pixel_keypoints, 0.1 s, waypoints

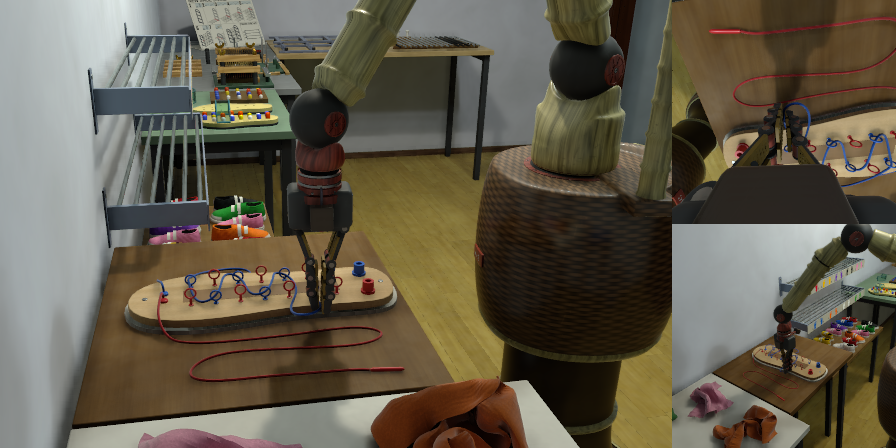R -24 112 1083, 0 93 37, -100 3 -9, 3. Camera 556, 1 -93 -37

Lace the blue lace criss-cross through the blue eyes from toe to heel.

R486493513492600513480601513
